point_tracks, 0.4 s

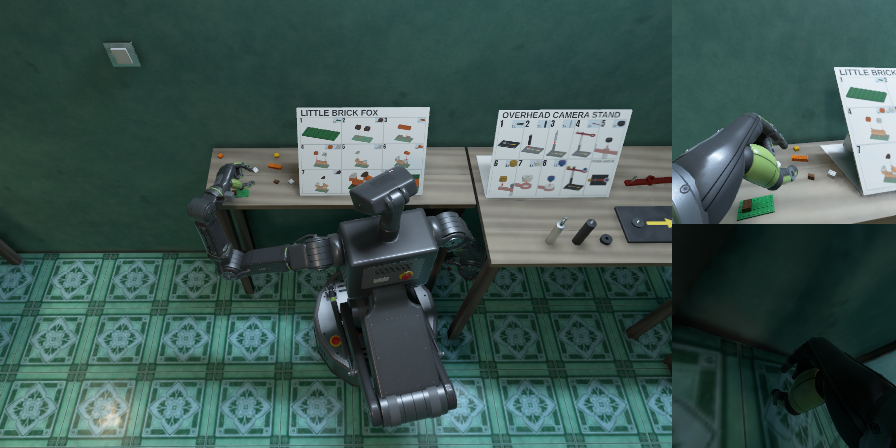R 689 191 2311, 35 37 86, 48 -86 17, 16, tips 15 25 124, 15 69 126, 7 44 74, -10 41 66, -21 39 60. L -280 -156 1557, 62 -5 78, 18 98 -7, 16, tips 15 -25 125, 15 -69 126, 6 -43 74, -10 -40 66, -21 -39 59. Base. Camera 2108, 0 -55 -84
0: (475.5, 254.9, 2.207)
1: (476.3, 265.9, 2.308)
2: (479.4, 259.4, 2.314)
3: (0.015, 0.025, 0.124)
4: (0.015, 0.069, 0.126)
5: (0.007, 0.044, 0.074)
6: (-0.010, 0.041, 0.066)
7: (-0.021, 0.039, 0.060)
10: (218.9, 174.1, 1.464)
11: (249.8, 180.6, 1.556)
12: (248.0, 169.7, 1.559)
13: (0.015, -0.025, 0.125)
14: (0.015, -0.069, 0.126)
15: (0.006, -0.043, 0.074)
16: (-0.010, -0.040, 0.066)
17: (-0.021, -0.039, 0.059)
base: (0.000, 0.000, 0.000)

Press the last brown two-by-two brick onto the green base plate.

0: (472.5, 252.8, 2.219)
1: (467.9, 263.1, 2.326)
2: (472.2, 257.4, 2.332)
5: (0.006, 0.043, 0.074)
10: (218.8, 174.2, 1.464)
11: (249.7, 180.6, 1.556)
12: (247.9, 169.7, 1.559)
16: (-0.010, -0.041, 0.066)
17: (-0.021, -0.040, 0.059)
